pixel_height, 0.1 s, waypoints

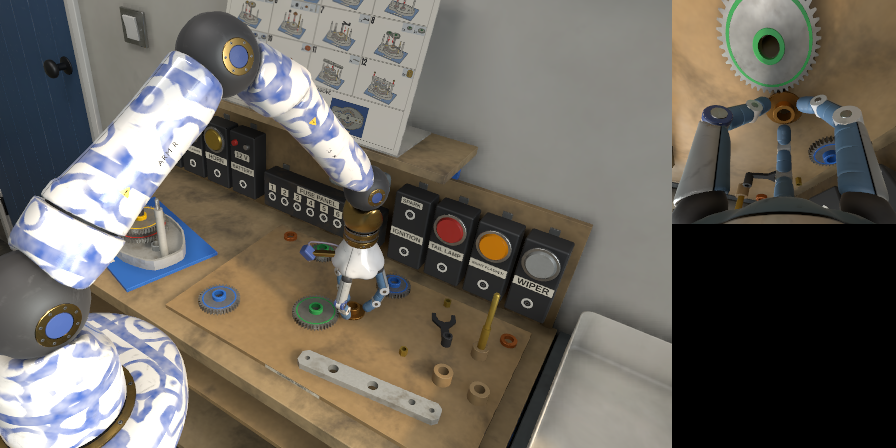R 76 656 734, 0 100 1, 50 0 86, 35, tips 0 -26 147, 22 13 147, -22 13 147. Base. Camera 685, 4 55 84, 100 -7 0

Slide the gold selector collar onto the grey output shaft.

R352304026500500500501i500500500m500500500 B500500500
